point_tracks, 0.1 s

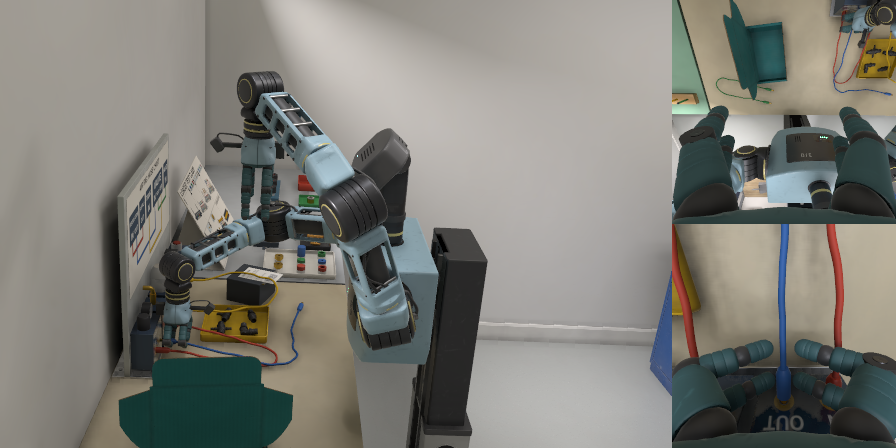R -399 312 1910, -6 93 35, 3 35 -93, 18, tips 19 -17 109, 19 17 110, -19 16 109, -19 -17 109. L -154 -43 1471, -6 93 35, -3 -36 93, 112, tips 19 66 131, 19 -66 131, -19 -66 131, -19 66 131. Base. Camera 1032, 6 -93 -35
0: (177.0, 303.4, 1.868)
1: (178.9, 342.0, 1.927)
2: (176.4, 349.5, 1.892)
3: (0.019, -0.017, 0.109)
4: (0.019, 0.017, 0.110)
5: (-0.019, 0.016, 0.109)
6: (-0.019, -0.017, 0.109)
10: (257.9, 141.4, 1.428)
11: (258.3, 190.4, 1.532)
12: (254.1, 212.6, 1.409)
13: (0.019, 0.066, 0.131)
14: (0.019, -0.066, 0.131)
15: (-0.019, -0.066, 0.131)
16: (-0.019, 0.066, 0.131)
base: (0.000, 0.000, 0.000)

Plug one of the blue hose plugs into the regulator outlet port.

0: (177.0, 303.3, 1.868)
1: (178.9, 342.3, 1.926)
2: (176.6, 349.3, 1.893)
3: (0.019, -0.014, 0.109)
4: (0.019, 0.015, 0.109)
5: (-0.019, 0.014, 0.109)
6: (-0.019, -0.014, 0.109)
10: (257.9, 141.4, 1.428)
11: (258.4, 190.4, 1.532)
12: (254.1, 212.6, 1.409)
